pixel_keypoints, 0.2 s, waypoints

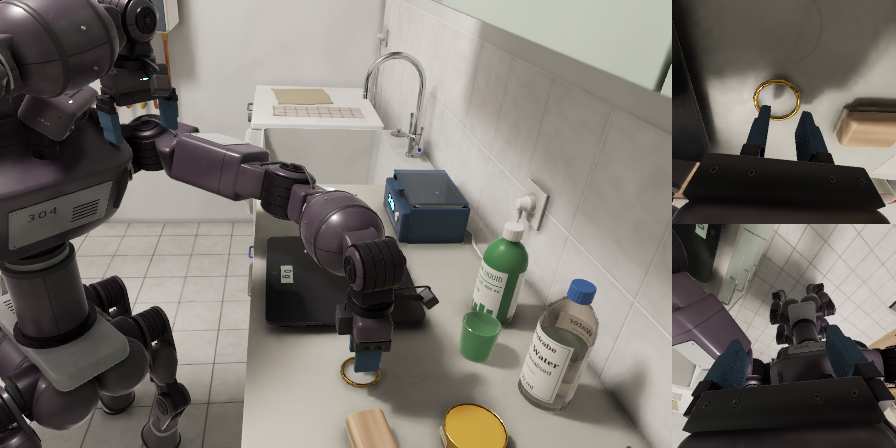R -327 -163 836, -6 87 50, -63 36 -69, 94. L 45 208 791, -6 86 51, 14 51 -85, 33. Camera 623, 6 -87 -50

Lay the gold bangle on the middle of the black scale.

R296245500335344500275367500 L533626497530733497524696497
